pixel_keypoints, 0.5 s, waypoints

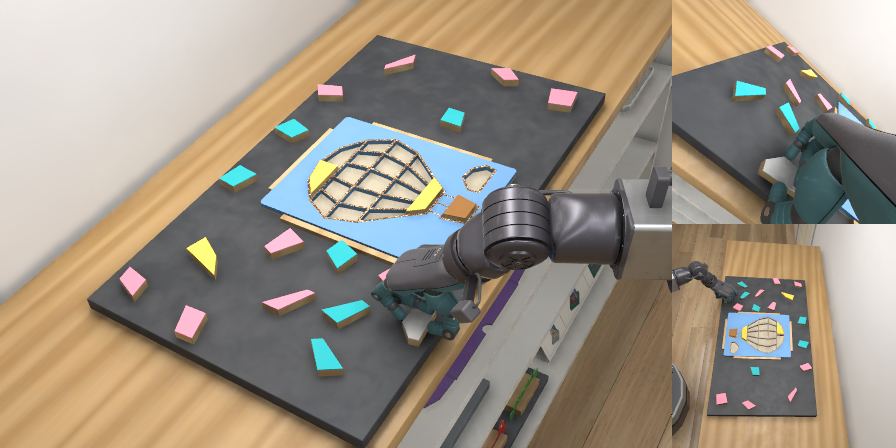R 101 126 1033, 9 73 68, -85 -30 44, 14, tips 17 24 104, 17 71 105, 7 36 86, -9 31 79, -18 32 70. Base. Camera 830, -8 -73 -68

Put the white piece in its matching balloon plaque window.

R578548500589656502571644499t500505500i501493499m500500500r500500499l500500500
